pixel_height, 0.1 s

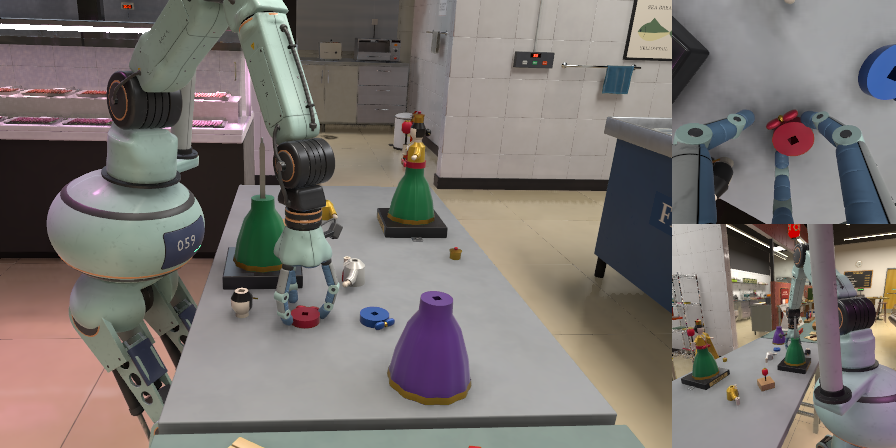R -43 457 857, 0 100 -1, 41 -1 -91, 58, tips 0 -46 146, 30 13 151, -30 14 151. Base. Camera 476, 1 33 94, 100 -3 0

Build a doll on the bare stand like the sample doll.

R302304023500500500485t500499500i485498497m516497497 B500500500
